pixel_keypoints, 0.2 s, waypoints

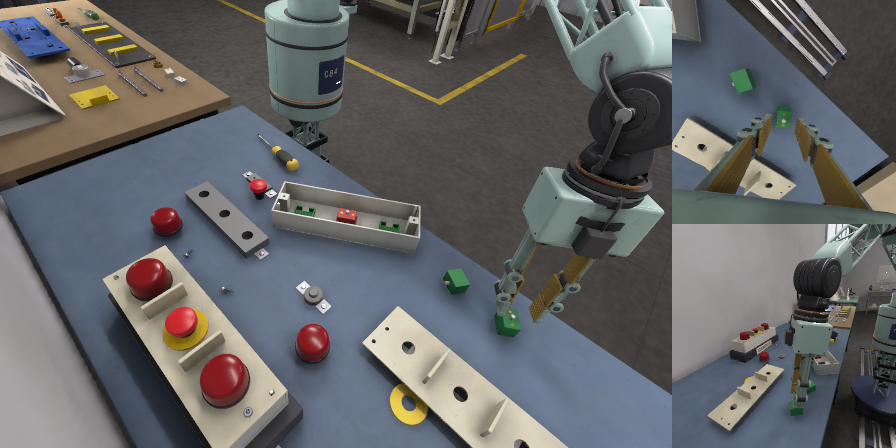R 323 138 576, -7 78 63, 98 17 -11, 48. Base. Camera 569, 8 -67 -74

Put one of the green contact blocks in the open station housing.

R717545510663613503702626508 B500500500
